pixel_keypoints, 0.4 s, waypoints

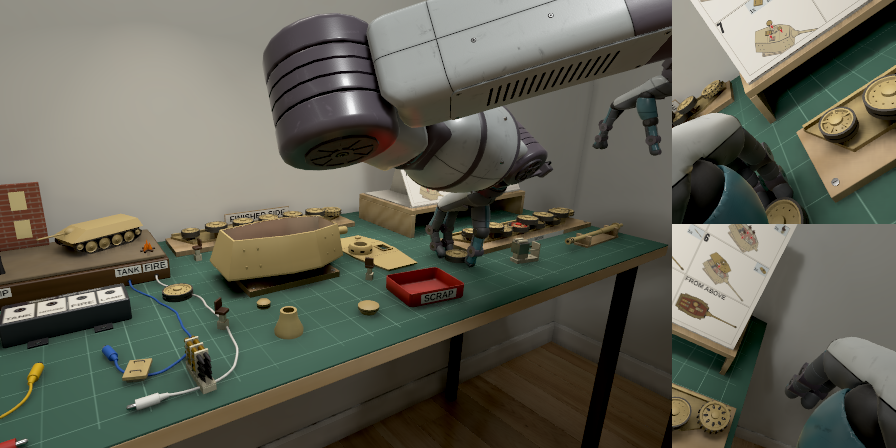R 718 -195 1084, -1 96 28, -36 -27 89, 119, tips 21 -14 152, 30 130 154, 6 130 155. L 255 60 910, -1 96 29, 53 25 -81, 44, tips 21 -26 153, 30 -91 154, 5 -91 154. Camera 331, 1 -96 -28

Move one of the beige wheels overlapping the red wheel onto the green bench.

R797306500 L627452497637546487606528507t501511501i499489500m501490500
